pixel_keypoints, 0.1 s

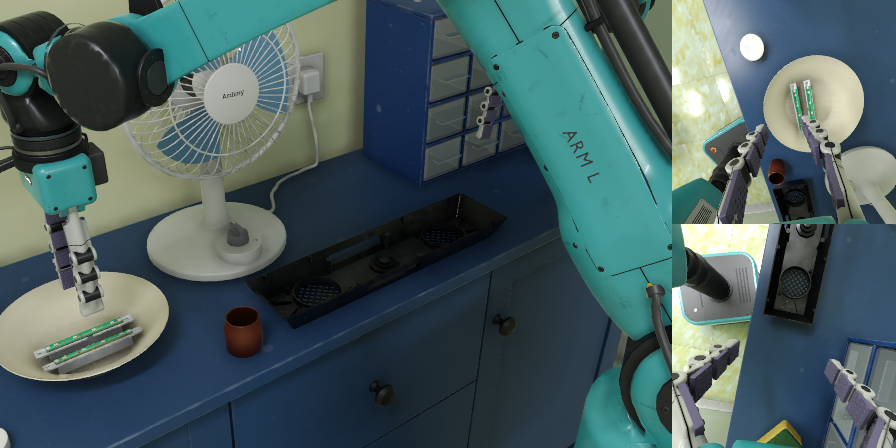R 278 -113 1135, -20 91 37, -61 -41 68, 116. L -280 66 789, -1 86 51, -60 -41 68, 50. Camera 599, 0 -86 -52

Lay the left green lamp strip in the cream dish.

done
